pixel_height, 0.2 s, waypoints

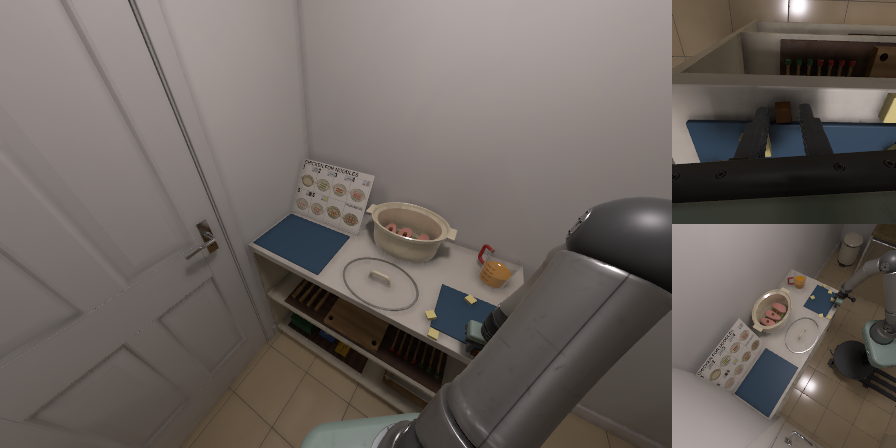R 421 716 297, 4 99 10, -91 0 42, 30. Base. Head -5 38. Camera 740, 0 62 79, 100 0 0

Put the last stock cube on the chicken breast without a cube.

R474350018500500500500 B500500500 E500499
